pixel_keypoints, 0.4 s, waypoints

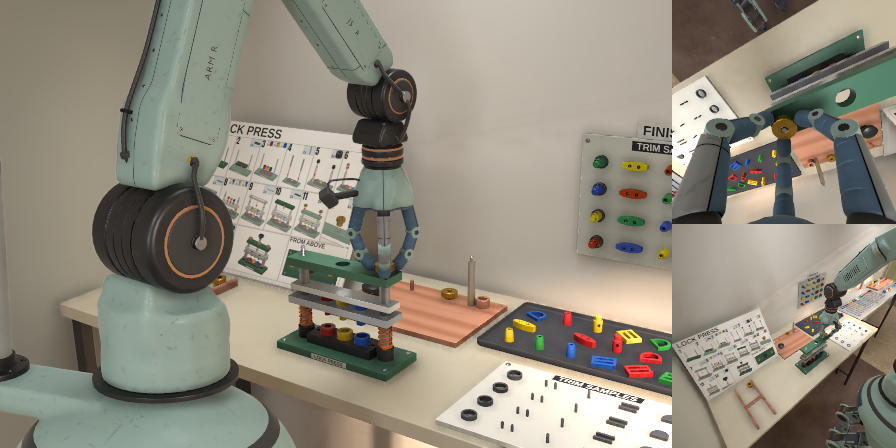R 71 58 1286, 3 95 30, 4 -30 95, 29, tips 0 -22 146, 20 11 146, -20 11 147. Base. Camera 610, -3 -95 -30

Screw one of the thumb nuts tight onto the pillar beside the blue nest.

R546440500547562508546553492t500524487i470483480m531482479
